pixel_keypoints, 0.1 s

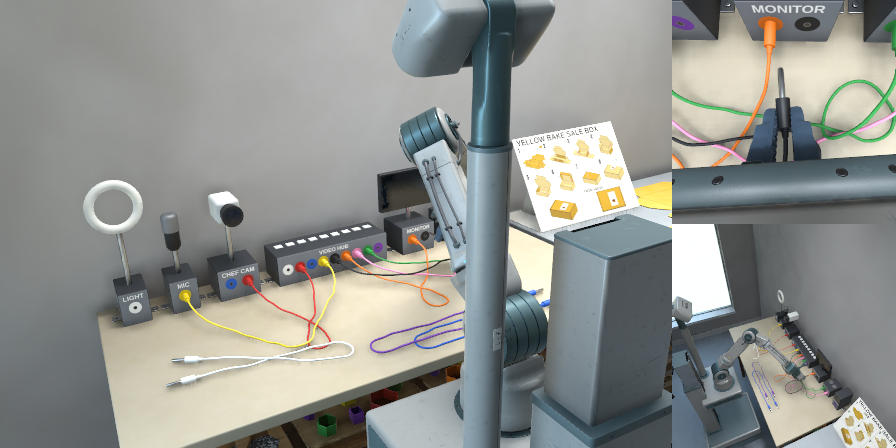R 288 32 1612, -21 67 71, 85 -23 47, 13. Base. Camera 703, -6 -93 -35

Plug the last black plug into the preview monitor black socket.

R618479521602523524608521519 B500500500
